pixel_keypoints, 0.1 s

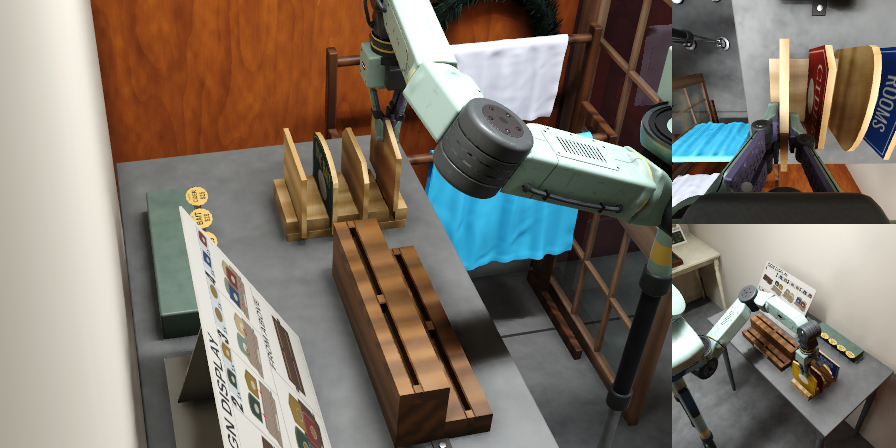R 80 -151 1581, -3 79 62, -97 12 -19, 7. Base. Camera 1006, 2 -79 -62

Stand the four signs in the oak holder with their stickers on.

R554224473555326473543328474
